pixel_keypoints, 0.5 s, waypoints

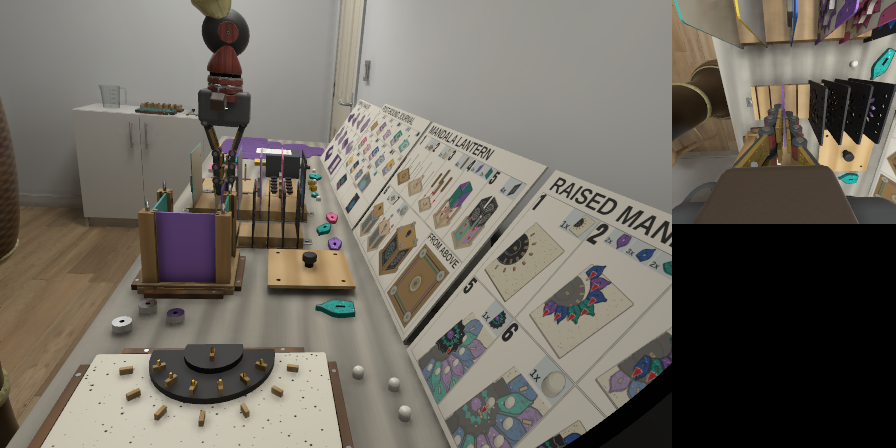R -222 -79 862, -10 94 34, 99 4 16, 2. Base. Camera 359, 9 -94 -34

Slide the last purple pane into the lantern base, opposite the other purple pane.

R384190401380298409389299404 B500500500
